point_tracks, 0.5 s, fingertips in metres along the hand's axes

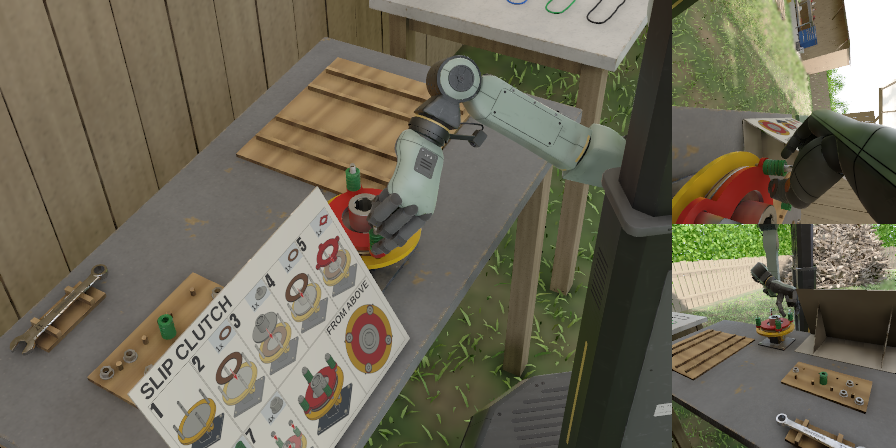R 68 14 1443, -57 63 53, 3 66 -75, 23, tips 20 27 148, 20 85 150, 8 52 83, -14 50 75. Base. Camera 1149, -6 -72 -69
0: (426.0, 182.1, 1.380)
1: (377.3, 222.9, 1.459)
2: (379.1, 241.0, 1.427)
3 thumb: (0.020, 0.027, 0.148)
4 index: (0.020, 0.085, 0.150)
5 middle: (0.008, 0.052, 0.083)
6 ring: (-0.014, 0.050, 0.075)
base: (0.000, 0.000, 0.000)

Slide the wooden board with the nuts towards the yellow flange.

0: (404.6, 147.7, 1.358)
1: (356.6, 192.1, 1.436)
2: (357.7, 207.5, 1.408)
3 thumb: (0.020, 0.033, 0.147)
4 index: (0.020, 0.079, 0.149)
5 middle: (0.008, 0.053, 0.088)
6 ring: (-0.013, 0.049, 0.078)
